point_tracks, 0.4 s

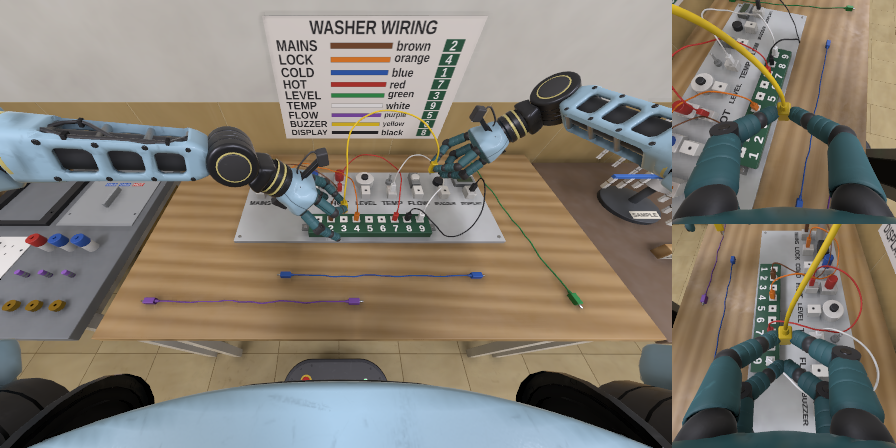R 255 -134 544, -68 43 59, -1 -81 58, 7, tips 19 -10 130, 19 13 130, -19 5 130, -19 -5 130. L -3 -32 474, 66 29 69, 24 79 -57, 8, tips 18 11 130, 19 -13 131, -19 -55 133, -19 59 131. Base. Camera 560, 0 -58 -81
0: (494.8, 135.1, 0.473)
1: (441.7, 171.5, 0.536)
2: (438.6, 164.0, 0.552)
3: (0.019, -0.010, 0.130)
4: (0.019, 0.013, 0.130)
5: (-0.019, 0.005, 0.130)
6: (-0.019, -0.005, 0.130)
10: (287.6, 184.6, 0.391)
11: (335.0, 213.0, 0.466)
12: (331.8, 203.2, 0.482)
13: (0.018, 0.011, 0.130)
14: (0.019, -0.013, 0.131)
15: (-0.019, -0.055, 0.133)
16: (-0.019, 0.059, 0.131)
base: (0.000, 0.000, 0.000)

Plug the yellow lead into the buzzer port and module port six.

0: (494.1, 134.9, 0.472)
1: (440.7, 170.4, 0.537)
2: (438.4, 164.9, 0.549)
3: (0.019, 0.011, 0.119)
4: (0.019, -0.022, 0.105)
5: (-0.019, -0.027, 0.107)
6: (-0.019, 0.026, 0.107)
10: (286.5, 184.9, 0.391)
11: (333.7, 211.7, 0.468)
12: (331.5, 204.6, 0.480)
13: (0.019, -0.003, 0.123)
14: (0.019, 0.013, 0.117)
base: (0.028, -0.041, 0.000)
